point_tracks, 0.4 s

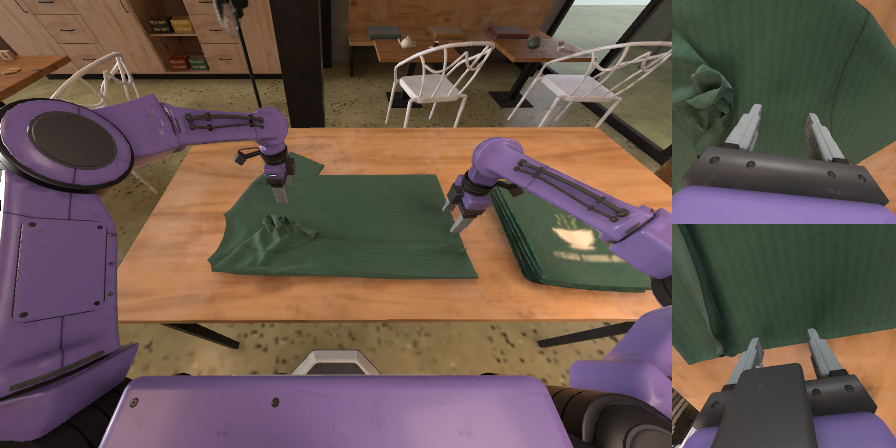R 332 -17 635, 0 58 81, 0 -81 58, 65. L -157 -100 682, 0 58 81, 5 -81 58, 61. Base. Head 0 54. Camera 542, 0 -58 -81
0: (473.2, 186.9, 0.538)
1: (456.7, 229.5, 0.611)
2: (447.5, 205.7, 0.660)
10: (274.8, 157.9, 0.585)
11: (285.9, 180.8, 0.706)
12: (281.0, 200.2, 0.659)
base: (0.000, 0.000, 0.000)
head: (-0.001, 0.949)

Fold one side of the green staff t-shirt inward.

0: (473.2, 186.9, 0.538)
1: (456.7, 229.5, 0.610)
2: (447.5, 205.7, 0.660)
10: (271.3, 156.1, 0.559)
11: (285.5, 181.0, 0.678)
12: (275.9, 199.3, 0.635)
